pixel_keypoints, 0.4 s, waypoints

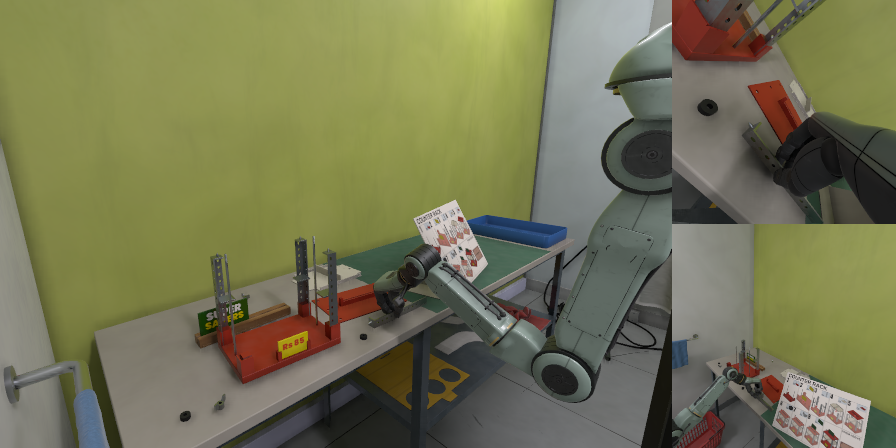R 173 260 1038, 25 82 51, -66 -24 72, 0, tips 19 47 148, 31 65 149, 8 64 149, -13 48 77. Base. Camera 528, -2 -97 -24

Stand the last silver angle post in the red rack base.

R550571491558620492553615492t501513496i499495499m499493496r500500495 B500500500
